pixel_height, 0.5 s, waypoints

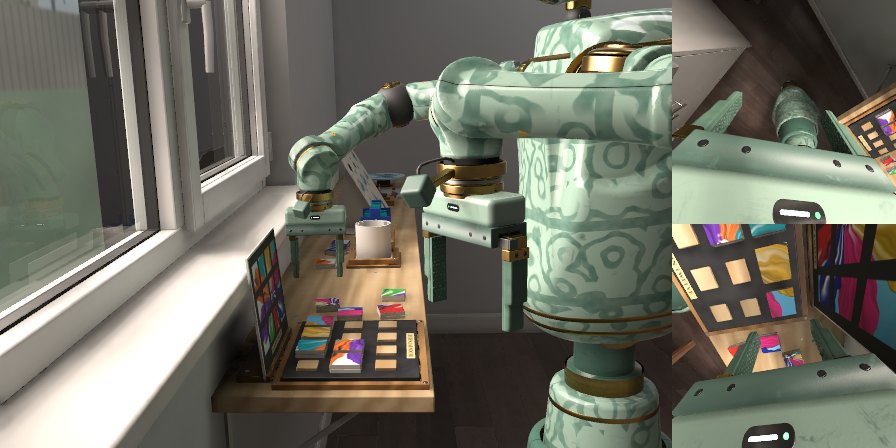R -49 356 1326, -1 100 0, -100 -1 3, 70. L 134 240 735, 0 100 0, -50 0 87, 110. Base. Camera 480, -1 20 98, 100 4 0

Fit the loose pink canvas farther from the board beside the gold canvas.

R324267096501491499500 L472302240500500500500 B500500500
